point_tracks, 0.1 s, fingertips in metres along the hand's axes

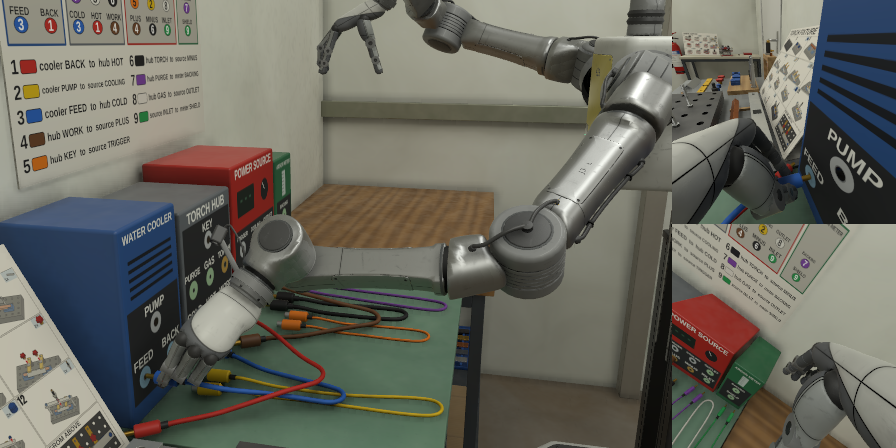R 32 -340 1433, 0 96 27, -97 -6 21, 104, tips 9 -10 133, 25 112 135, 7 113 135, -11 113 131. L -226 206 898, -56 74 37, 23 -29 93, 3, tips 16 -37 133, 18 -63 135, 7 -49 68, -11 -47 60. Base. Camera 507, 0 -96 -27
0: (349.8, 9.2, 1.400)
1: (377.6, 67.2, 1.419)
2: (322.0, 66.7, 1.446)
3 thumb: (0.009, -0.010, 0.133)
4 index: (0.025, 0.112, 0.135)
5 middle: (0.007, 0.113, 0.135)
6 ring: (-0.011, 0.113, 0.131)
10: (212.8, 313.2, 0.854)
11: (173.4, 369.8, 0.909)
12: (165.7, 378.2, 0.888)
13 thumb: (0.016, -0.037, 0.133)
14 index: (0.018, -0.063, 0.135)
15 middle: (0.007, -0.049, 0.068)
16 ring: (-0.011, -0.047, 0.060)
base: (0.000, 0.000, 0.000)

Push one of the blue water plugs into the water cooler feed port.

0: (350.0, 9.1, 1.400)
1: (377.7, 67.1, 1.419)
2: (322.2, 66.7, 1.446)
10: (209.7, 313.0, 0.855)
11: (169.9, 370.0, 0.908)
12: (163.1, 377.3, 0.890)
13 thumb: (0.020, -0.073, 0.115)
14 index: (0.024, -0.027, 0.115)
15 middle: (0.007, -0.049, 0.067)
